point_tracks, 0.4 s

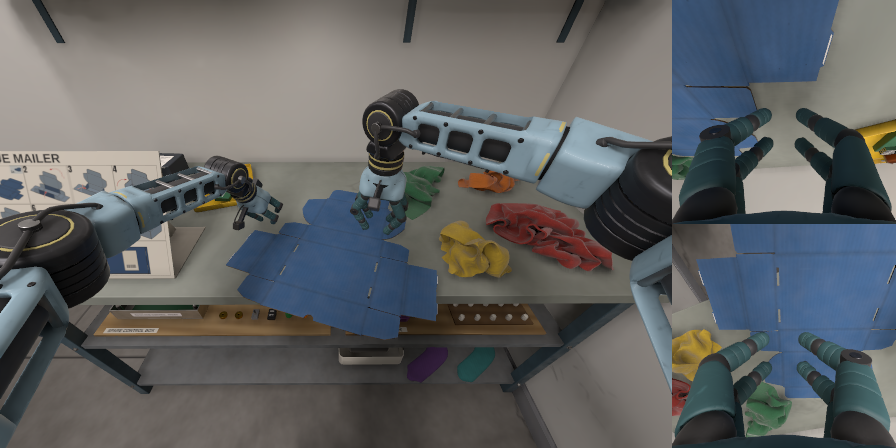R 90 -7 543, 3 70 72, -95 -20 23, 29, tips 19 -23 131, 19 23 131, -19 22 131, -19 -22 131. L -199 -30 744, 15 35 93, -95 -21 23, 24, tips 19 20 131, 19 -21 131, -19 -20 132, -19 20 131. Base. Camera 1329, 0 -76 -65
0: (383.0, 172.6, 0.457)
1: (388.6, 221.9, 0.537)
2: (365.7, 217.4, 0.548)
3: (0.019, -0.023, 0.131)
4: (0.019, 0.023, 0.131)
5: (-0.019, 0.022, 0.131)
6: (-0.019, -0.022, 0.131)
10: (247.9, 194.5, 0.633)
11: (260.5, 211.4, 0.749)
12: (274.0, 214.4, 0.739)
13: (0.019, 0.020, 0.131)
14: (0.019, -0.021, 0.131)
15: (-0.019, -0.020, 0.132)
16: (-0.019, 0.020, 0.131)
base: (0.000, 0.000, 0.000)

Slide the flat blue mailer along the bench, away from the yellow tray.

0: (355.4, 199.6, 0.555)
1: (359.4, 239.6, 0.631)
2: (347.0, 237.0, 0.638)
3: (0.019, -0.018, 0.130)
4: (0.019, 0.016, 0.130)
5: (-0.019, 0.014, 0.129)
6: (-0.019, -0.014, 0.129)
10: (247.9, 194.8, 0.635)
11: (260.5, 211.6, 0.751)
12: (273.9, 214.6, 0.741)
13: (0.019, 0.020, 0.132)
14: (0.019, -0.020, 0.131)
15: (-0.019, -0.021, 0.131)
16: (-0.019, 0.021, 0.131)
